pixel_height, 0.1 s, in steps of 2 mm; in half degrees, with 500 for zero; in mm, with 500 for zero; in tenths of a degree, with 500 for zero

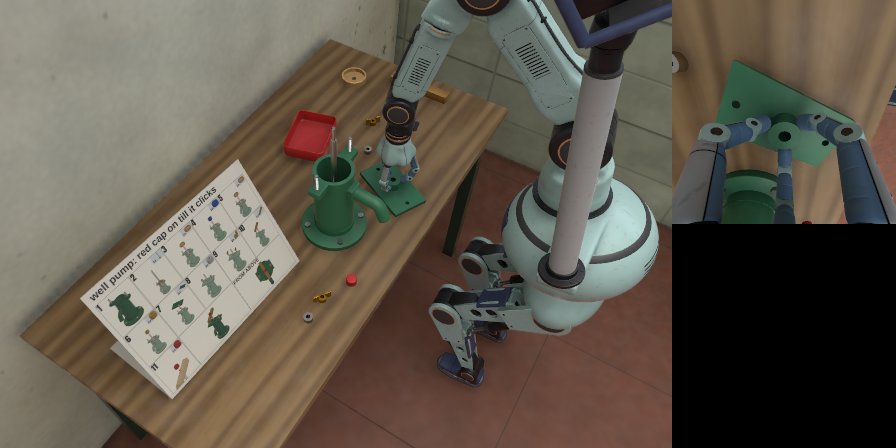R 143 1142 993, 1 100 0, 47 0 -89, 37, tips 0 -26 146, 23 12 147, -24 15 146. Base. Camera 1897, 0 80 60, 100 0 0

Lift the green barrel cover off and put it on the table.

R392178378500500500516t500491500i507505500m494502500
